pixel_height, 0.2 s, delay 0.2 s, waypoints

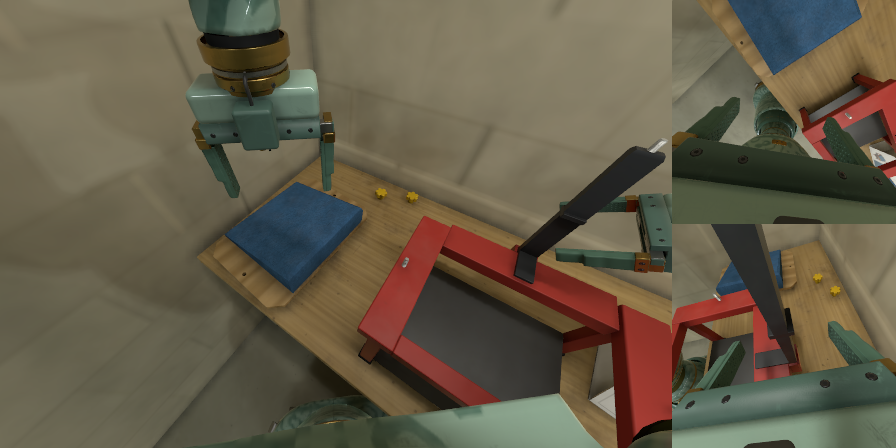R 381 297 227, -68 57 46, 57 1 82, 110. L -73 198 227, 0 100 0, 99 0 11, 110. Base. Camera 564, 0 78 62, 100 0 0

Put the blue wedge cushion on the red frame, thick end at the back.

R612223307500500499501 L279182366 B500500500
